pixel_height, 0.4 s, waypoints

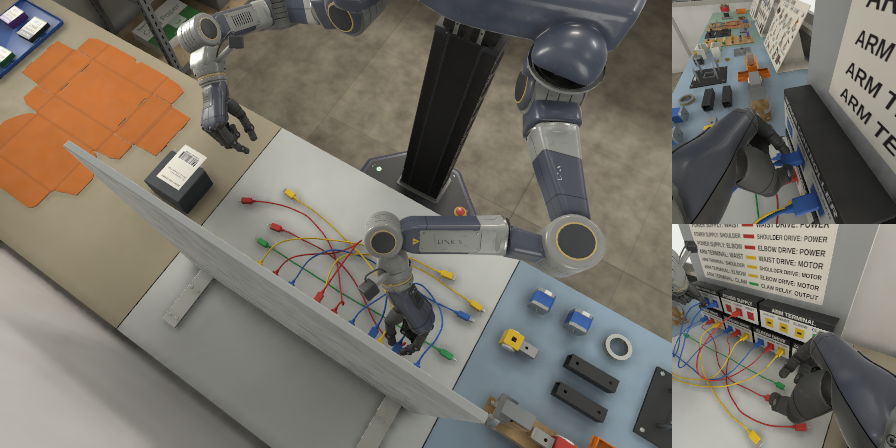R -215 812 532, 53 79 -31, -33 -14 -93, 11, tips 15 28 124, 15 66 126, 7 44 74, -10 40 66, -21 39 60. L 95 875 105, -29 83 -48, -86 0 51, 3, tips 11 -36 123, 15 -63 126, 7 -45 63, -11 -43 56, -22 -42 51. Base. Camera 1056, -2 92 38, 100 3 0

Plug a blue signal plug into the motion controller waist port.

R293168207497500501501t500500500i500500500m500499500r500500500l500500500 L398344183500500500505t500503499i500496500m500500500r501501500l500500500 B500500500
